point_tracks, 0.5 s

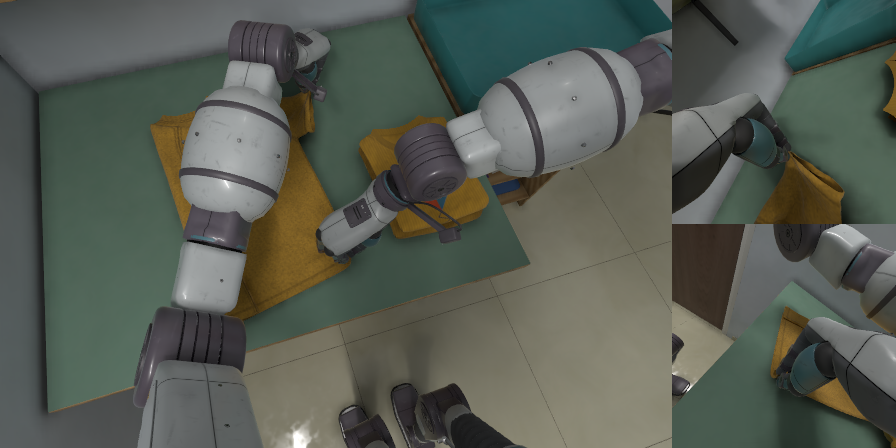R 17 54 723, -5 40 92, -95 28 -17, 0, tips 19 47 153, 27 63 155, 6 59 154. L -58 -297 834, -9 23 97, -45 86 -25, 0, tips 17 -51 153, 26 -63 155, 6 -61 154. Base. Camera 721, 2 -38 -93
0: (349.5, 227.3, 0.613)
1: (349.3, 251.0, 0.725)
2: (339.1, 254.2, 0.722)
3: (0.019, 0.047, 0.153)
4: (0.027, 0.063, 0.155)
5: (0.006, 0.059, 0.154)
10: (308.9, 44.8, 0.718)
11: (305.3, 86.3, 0.831)
12: (309.6, 79.0, 0.836)
13: (0.017, -0.051, 0.153)
14: (0.026, -0.063, 0.155)
15: (0.006, -0.061, 0.154)
base: (0.000, 0.000, 0.000)

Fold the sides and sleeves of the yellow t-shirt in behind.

0: (349.5, 227.5, 0.613)
1: (349.5, 251.2, 0.725)
2: (339.0, 254.4, 0.722)
3: (0.024, 0.073, 0.143)
4: (0.028, 0.043, 0.146)
5: (0.007, 0.052, 0.150)
10: (310.9, 43.9, 0.719)
11: (307.0, 85.3, 0.833)
12: (311.1, 77.7, 0.838)
13: (0.024, -0.079, 0.142)
14: (0.029, -0.044, 0.147)
15: (0.006, -0.053, 0.150)
